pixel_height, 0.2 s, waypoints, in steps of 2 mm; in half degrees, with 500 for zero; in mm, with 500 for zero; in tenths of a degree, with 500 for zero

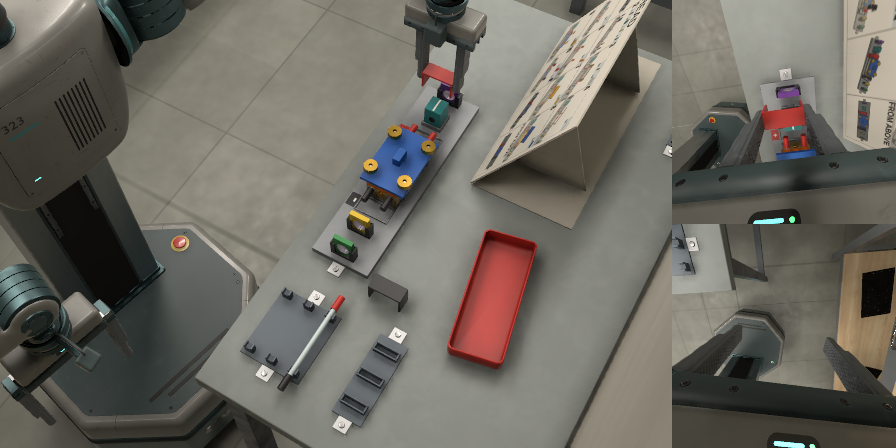R -418 1174 457, 0 100 0, -69 0 -72, 128. L 123 1217 1034, -1 100 -1, 85 0 -53, 59. Base. Camera 2198, -4 86 52, 100 5 0

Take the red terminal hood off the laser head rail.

R085381512500500500500 L456055470501500499491 B500500500
